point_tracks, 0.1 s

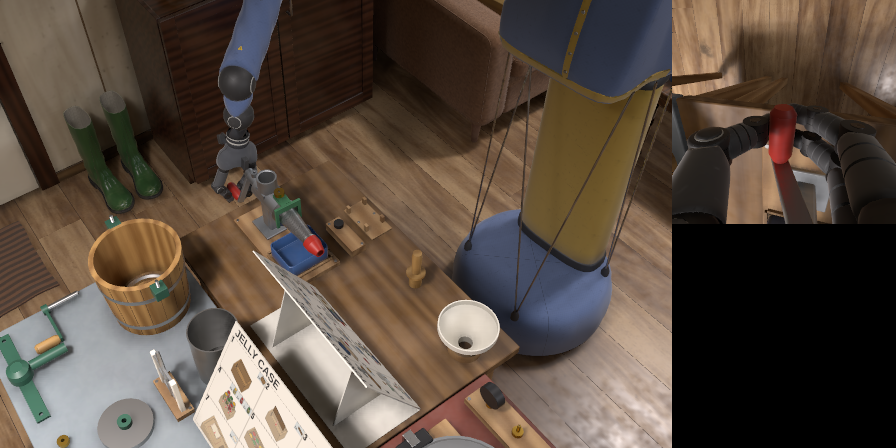R -276 -81 2151, -12 73 67, 81 -32 49, 2, tips 0 -15 175, 15 9 173, -15 8 174. Base. Camera 1621, -3 -65 -76
0: (235.7, 158.7, 2.070)
1: (230.6, 194.4, 2.145)
2: (237.5, 192.0, 2.156)
3: (0.000, -0.015, 0.175)
4: (0.015, 0.009, 0.173)
5: (-0.015, 0.008, 0.174)
base: (0.000, 0.000, 0.000)

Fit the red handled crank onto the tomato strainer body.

0: (246.9, 153.5, 2.083)
1: (239.9, 189.8, 2.155)
2: (246.1, 187.9, 2.166)
3: (0.000, -0.009, 0.171)
4: (0.015, 0.012, 0.175)
5: (-0.015, 0.009, 0.175)
